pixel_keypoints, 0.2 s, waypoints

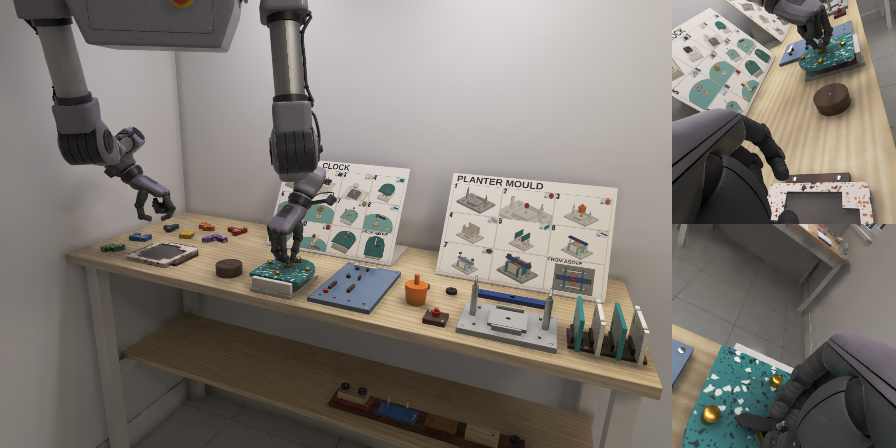R -123 88 1244, 0 96 29, -64 22 -74, 9, tips 15 34 124, 21 59 125, 5 57 126, -11 41 61, -27 38 55. L -517 -7 1377, 4 99 15, -99 5 -11, 14, tips 15 -26 109, 23 -67 110, 5 -43 74, -11 -40 66, -27 -38 59. Base. Camera 511, 2 -96 -28

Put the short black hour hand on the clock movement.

R451483500457545502447552498t500499500i500501500m500501500r500500499l500500499 L318433500314495500330494500t500500500i500500500m500500500r500500499l500500500 B500500500
